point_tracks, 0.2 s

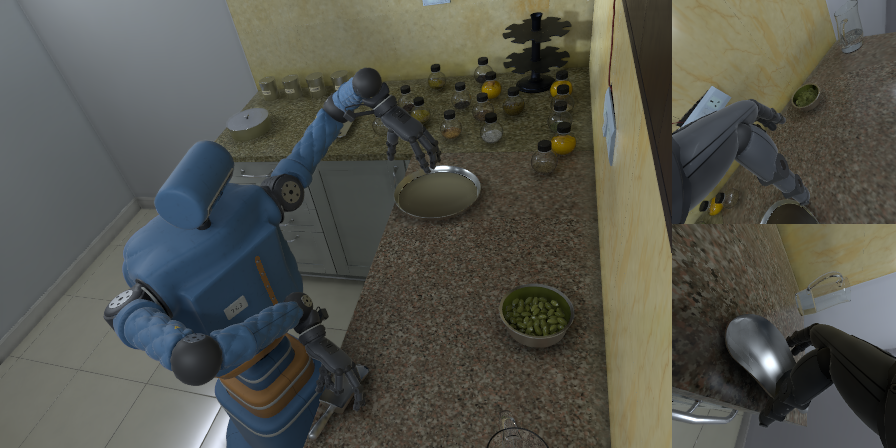R 7 392 1173, 2 99 17, 79 9 -60, 96, tips 17 -11 123, 29 104 124, 6 105 125, -13 40 67. L 187 -159 1292, 23 75 62, -74 -28 61, 96, tips 17 13 122, 29 -106 123, 6 -107 125, -18 -107 121. Camera 1900, -23 -75 -62
0: (337.2, 344.2, 1.153)
1: (318.5, 386.5, 1.208)
2: (358.6, 401.3, 1.138)
3: (0.017, -0.011, 0.123)
4: (0.029, 0.104, 0.124)
5: (0.006, 0.105, 0.125)
6: (-0.013, 0.040, 0.067)
10: (401.7, 118.3, 1.218)
11: (390.3, 155.6, 1.327)
12: (428.3, 164.8, 1.256)
13: (0.017, 0.013, 0.122)
14: (0.029, -0.106, 0.123)
15: (0.006, -0.107, 0.125)
16: (-0.018, -0.107, 0.121)

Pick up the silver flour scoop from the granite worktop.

0: (337.1, 344.2, 1.153)
1: (318.5, 386.6, 1.208)
2: (358.4, 401.2, 1.139)
3: (0.017, -0.006, 0.123)
4: (0.028, 0.100, 0.124)
5: (0.006, 0.102, 0.125)
10: (401.6, 118.3, 1.218)
11: (390.3, 155.5, 1.327)
12: (428.3, 164.8, 1.256)
